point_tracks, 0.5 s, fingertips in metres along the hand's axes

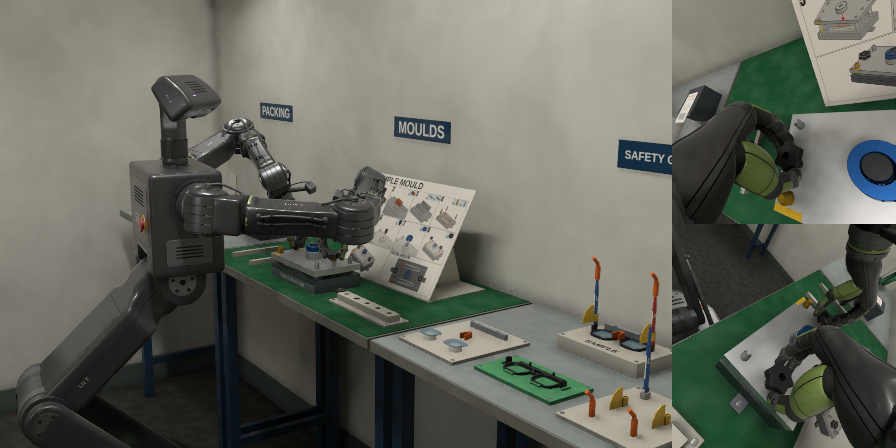R -4 78 2115, 0 98 18, -76 -11 64, 31, tips 15 23 124, 24 70 126, 6 69 125, -10 43 56, -22 42 50. L -111 49 2278, 1 98 19, -39 18 -90, 32, tips 15 -22 124, 24 -69 125, 7 -70 125, -10 -43 56, -22 -42 51. Base. Camera 600, -1 -98 -20
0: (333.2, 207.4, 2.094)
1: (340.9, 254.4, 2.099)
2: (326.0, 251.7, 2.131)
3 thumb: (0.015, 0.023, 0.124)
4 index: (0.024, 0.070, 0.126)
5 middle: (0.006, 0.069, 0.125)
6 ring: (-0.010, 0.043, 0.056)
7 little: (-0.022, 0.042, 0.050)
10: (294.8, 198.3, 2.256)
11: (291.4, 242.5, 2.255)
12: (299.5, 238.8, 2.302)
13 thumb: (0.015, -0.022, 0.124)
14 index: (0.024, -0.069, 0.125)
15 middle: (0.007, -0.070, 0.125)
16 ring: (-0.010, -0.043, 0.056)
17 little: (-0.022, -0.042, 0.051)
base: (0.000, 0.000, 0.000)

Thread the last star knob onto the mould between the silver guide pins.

0: (333.1, 204.6, 2.092)
1: (338.6, 251.2, 2.102)
2: (328.0, 249.3, 2.125)
3 thumb: (0.016, 0.041, 0.120)
4 index: (0.023, 0.061, 0.124)
5 middle: (0.006, 0.062, 0.123)
10: (294.9, 198.3, 2.256)
11: (292.6, 242.0, 2.262)
12: (298.4, 239.4, 2.295)
13 thumb: (0.017, -0.039, 0.120)
14 index: (0.023, -0.062, 0.124)
15 middle: (0.006, -0.064, 0.123)
17 little: (-0.021, -0.042, 0.051)
